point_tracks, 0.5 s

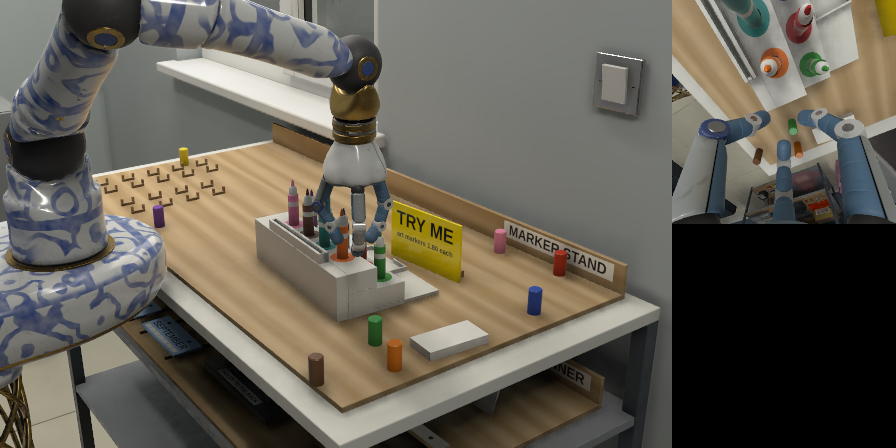R 27 20 1222, 2 92 39, 91 15 -39, 38, tips 0 -26 146, 23 13 147, -24 14 147. Base. Camera 612, -2 -93 -37
0: (353.6, 157.5, 1.174)
1: (335.9, 234.0, 1.233)
2: (372.8, 240.5, 1.210)
3: (0.000, -0.026, 0.146)
4: (0.023, 0.013, 0.147)
5: (-0.024, 0.014, 0.147)
base: (0.000, 0.000, 0.000)

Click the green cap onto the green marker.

0: (375.4, 214.8, 1.141)
1: (355.8, 292.0, 1.197)
2: (394.4, 299.5, 1.174)
3: (0.000, -0.027, 0.146)
4: (0.024, 0.013, 0.147)
5: (-0.024, 0.013, 0.147)
